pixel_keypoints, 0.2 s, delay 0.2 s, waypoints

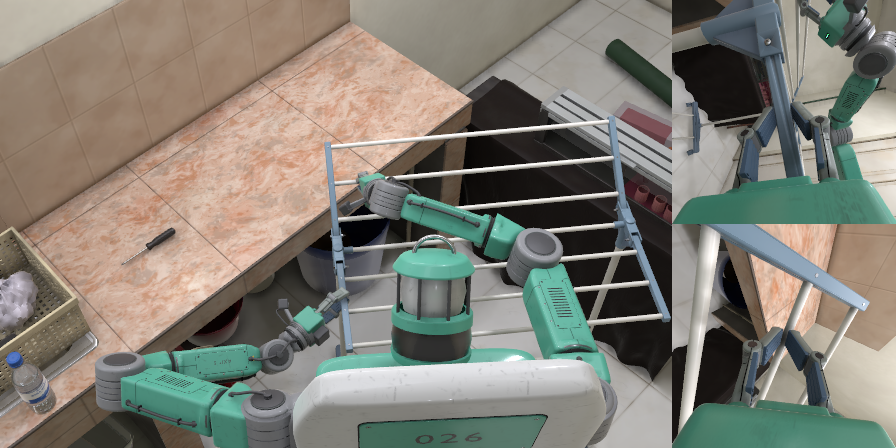R 64 -98 2104, -25 -20 95, -23 -94 -26, 7. L 16 169 1990, 70 -58 41, -5 -62 -78, 19. Base. Camera 1821, -4 -62 -79

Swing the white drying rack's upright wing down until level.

R538452510526453510523432510 L469656500506602502506613499 B500500500
